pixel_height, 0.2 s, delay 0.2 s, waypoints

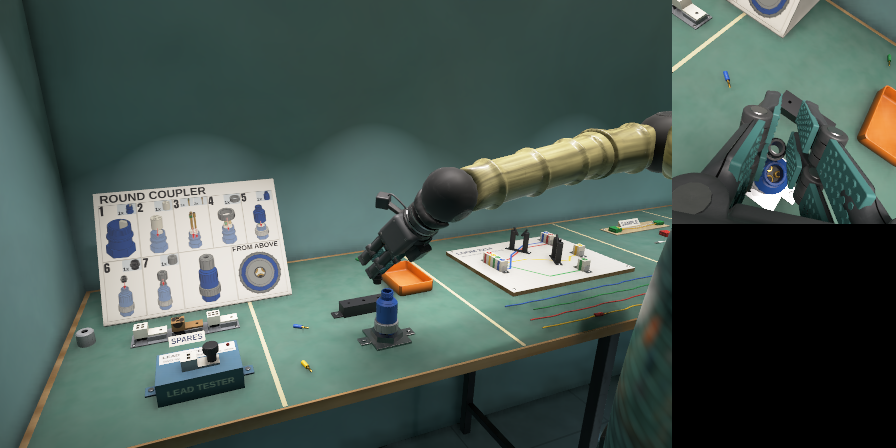R 70 334 793, -46 71 54, 76 0 65, 17. Camera 496, -1 31 95, 100 2 0

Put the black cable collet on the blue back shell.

R379263160500500500497
